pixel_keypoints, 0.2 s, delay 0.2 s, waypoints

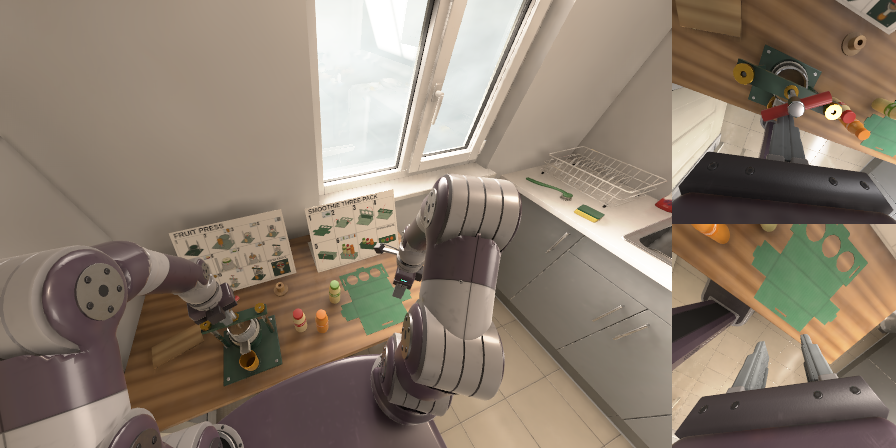R 198 196 701, 0 72 70, 38 -65 66, 46. L -302 262 621, 1 70 72, 85 -39 37, 0. Base. Camera 881, 0 -71 -71

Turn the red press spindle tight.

R570558499560605500563579500 L364587553385616544378621545 B500500500
